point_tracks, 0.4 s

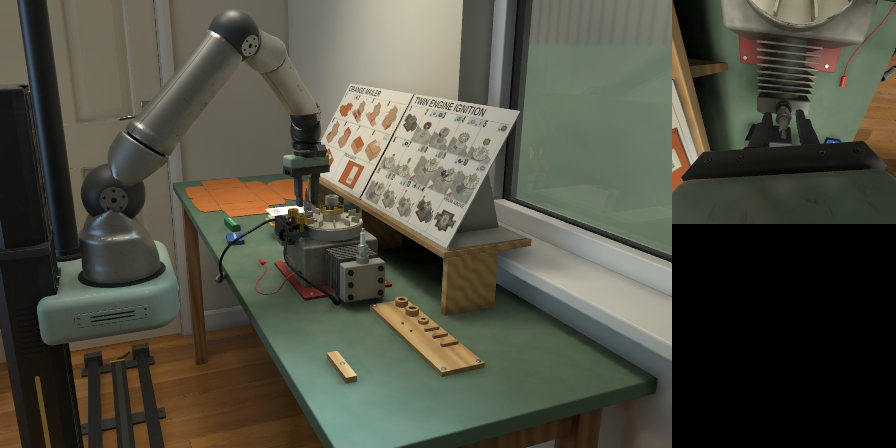R -75 -60 1579, 0 96 29, -85 15 -51, 33. Base. Camera 539, 0 -96 -29
0: (305.2, 153.9, 1.545)
1: (314.9, 198.6, 1.593)
2: (297.0, 201.3, 1.566)
base: (0.000, 0.000, 0.000)

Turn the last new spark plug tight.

0: (305.0, 154.2, 1.545)
1: (307.5, 197.6, 1.605)
2: (304.4, 202.7, 1.554)
